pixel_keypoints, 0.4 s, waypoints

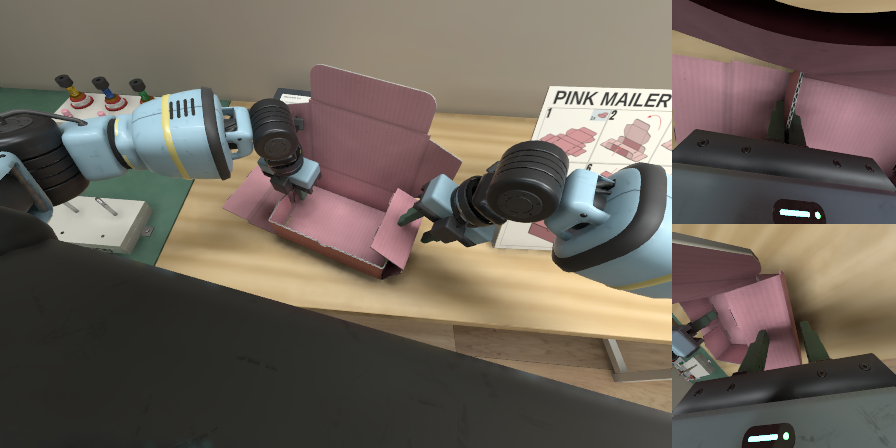R 145 8 509, -35 27 90, 81 56 15, 44. L -81 -70 638, 9 38 92, 89 39 -24, 2. Base. Head 16 58. Camera 526, 0 -53 -85

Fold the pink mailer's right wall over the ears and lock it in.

R598502557548481554573513566 L451408502467455502461452500 B500500500
